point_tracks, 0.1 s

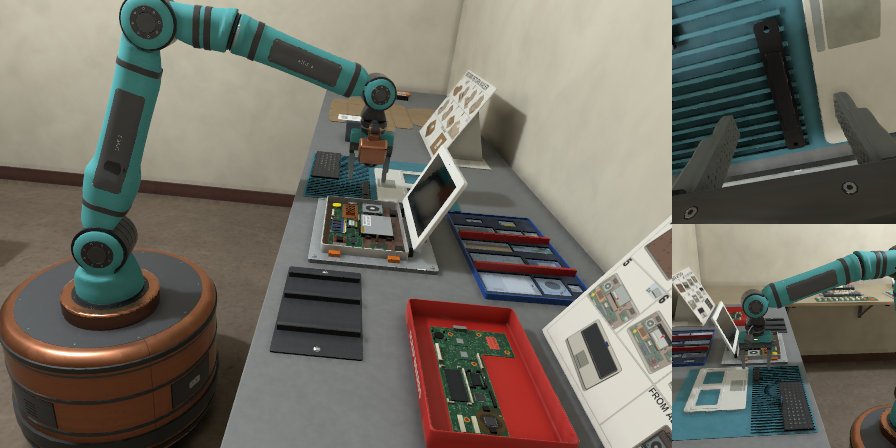R 84 -131 1328, -9 90 42, 100 10 0, 78. Camera 478, 9 -90 -43
0: (371.7, 131.2, 1.277)
1: (348.2, 172.9, 1.328)
2: (384.4, 176.5, 1.328)

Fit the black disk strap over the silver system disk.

0: (371.8, 131.7, 1.281)
1: (348.4, 173.2, 1.332)
2: (384.5, 176.8, 1.332)
